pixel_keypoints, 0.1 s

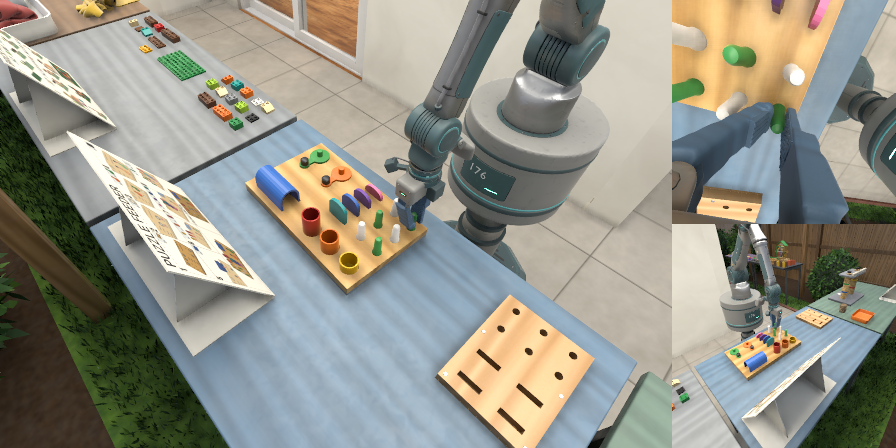R 181 -15 870, 4 61 79, 75 -54 38, 15. Base. Camera 729, 1 -63 -78

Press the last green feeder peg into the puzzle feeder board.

R585433499571496497584480501 B500500500
